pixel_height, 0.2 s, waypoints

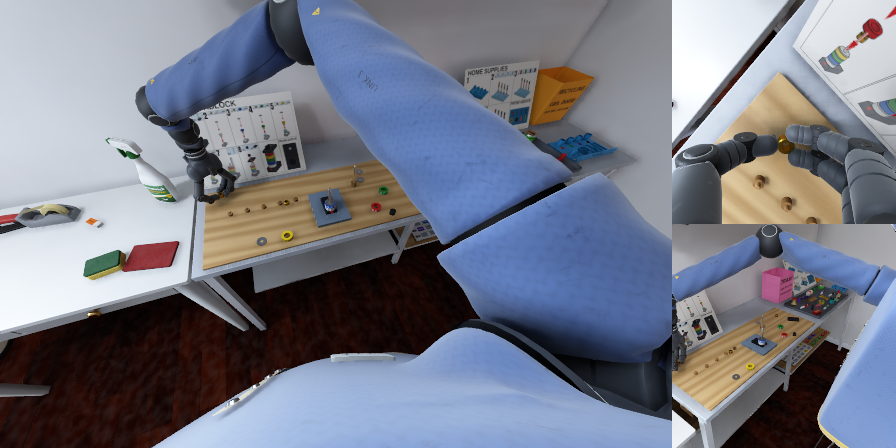R -432 604 594, -1 100 -1, 53 1 85, 9, tips 0 -18 158, 15 11 160, -15 16 160. Base. Camera 637, 0 79 61, 100 0 0

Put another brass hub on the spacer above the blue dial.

R229193051499500500496t500502500i500499500m500498500 B500500500
